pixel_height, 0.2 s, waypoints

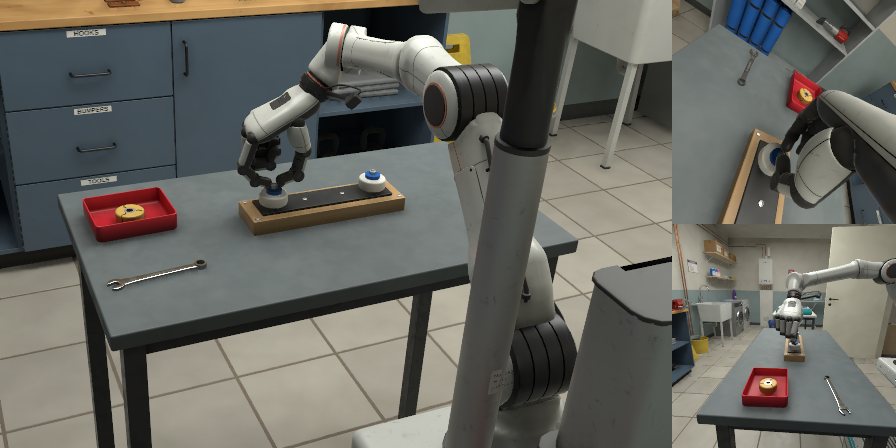R -76 719 1427, 0 100 1, -96 1 -26, 0, tips 24 51 154, 26 80 156, 9 62 103, -14 57 92, -30 55 83. Camera 791, 3 49 87, 100 -6 0

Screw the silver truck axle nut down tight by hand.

R272186072499501500500t501503499i500497499m500500495r500500496l501501496
